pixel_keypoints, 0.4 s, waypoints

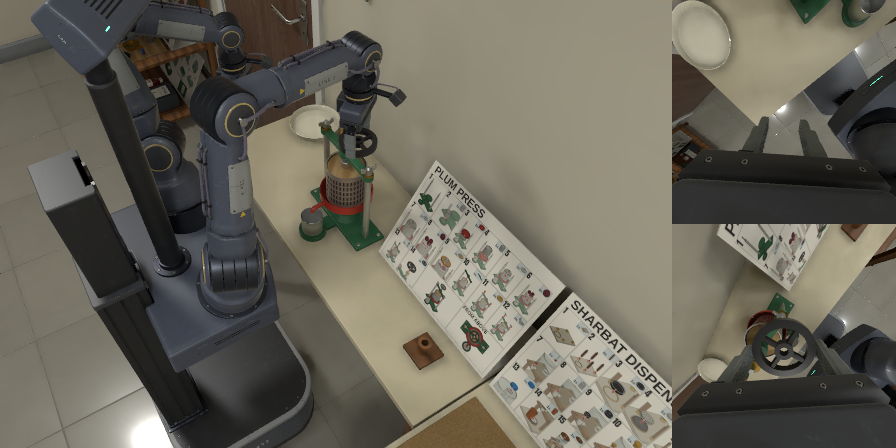R 49 -190 1291, 1 64 77, -36 72 -59, 86. L -252 -313 1526, 1 63 78, -24 76 -61, 43. Base. Camera 1236, -1 -63 -78

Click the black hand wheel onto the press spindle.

R511274532517321527503359533 L398266500401334500409312500 B500500500
